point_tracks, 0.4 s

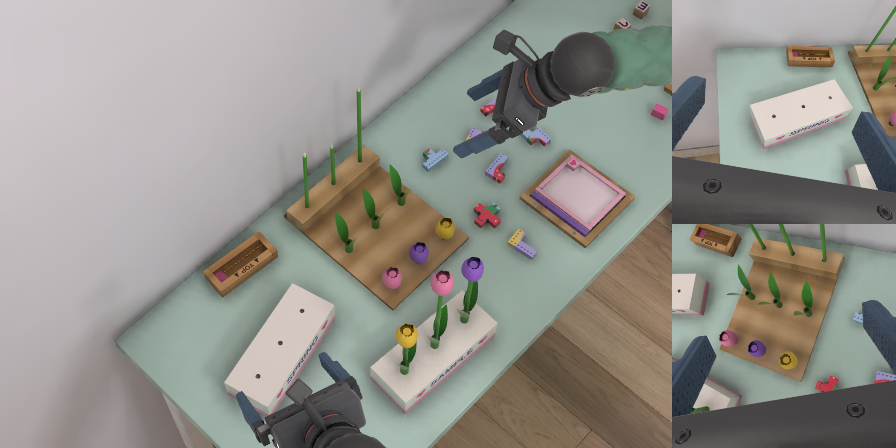R 203 -156 1621, -66 31 68, 24 -78 58, 110. L -65 207 1395, -43 -37 82, 88 -39 28, 110. Base. Camera 2390, -3 -51 -86
0: (531.6, 88.5, 1.539)
1: (461.7, 151.3, 1.583)
2: (476.4, 89.5, 1.659)
10: (323.3, 430.6, 1.296)
11: (328.7, 360.4, 1.413)
12: (239.8, 403.2, 1.377)
base: (0.000, 0.000, 0.000)

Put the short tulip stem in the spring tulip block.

0: (481.5, 102.7, 1.530)
1: (413.4, 164.3, 1.581)
2: (437.3, 104.0, 1.656)
10: (323.5, 430.6, 1.296)
11: (328.9, 360.3, 1.413)
12: (239.9, 403.0, 1.376)
